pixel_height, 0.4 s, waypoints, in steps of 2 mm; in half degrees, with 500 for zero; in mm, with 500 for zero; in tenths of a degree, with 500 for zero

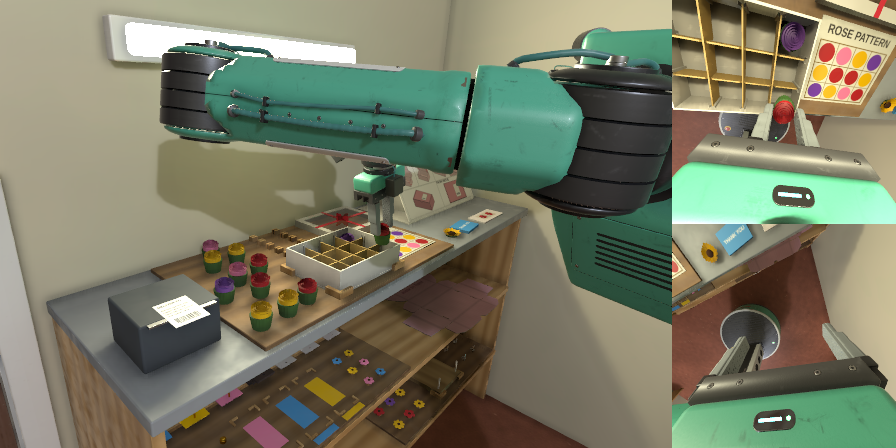R 577 122 1029, 0 100 0, 82 0 57, 110. L 108 290 822, 13 98 13, 66 -18 73, 32. Base. Camera 1195, 2 33 94, 100 -4 0

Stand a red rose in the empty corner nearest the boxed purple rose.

R571138537500500500500 L379240434500500500499 B500500500
